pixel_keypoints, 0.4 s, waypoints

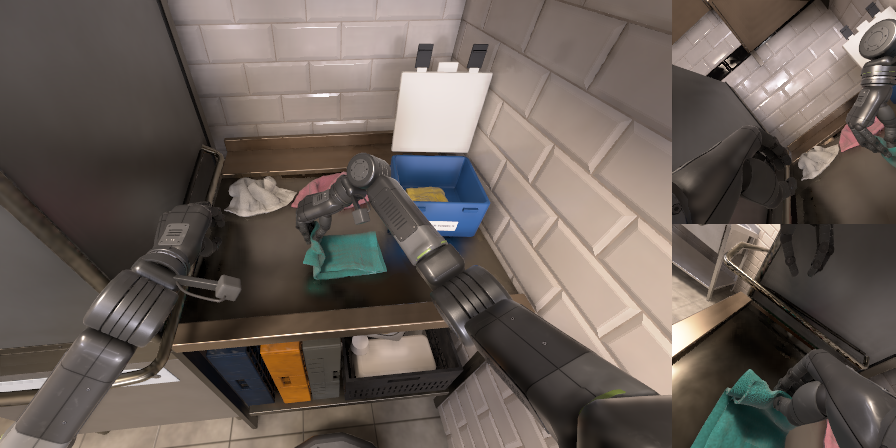R -59 34 710, -11 68 72, -99 -7 -9, 0, tips 14 37 124, 21 53 126, 2 51 127, -12 47 122, -28 49 109. L -223 15 547, -1 11 99, 1 99 -11, 18, tips 15 -30 124, 21 -63 125, 4 -64 125, -12 -64 122, -28 -66 109. Base. Head -6 46. Camera 1475, 0 -70 -72

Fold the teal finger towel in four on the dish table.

R503465500495517503488516500t505536481i498477490m503487493r500500500l500500500 L348501500380523500381497499t500500500i500500500m500500500r500500500l500500500 E505500
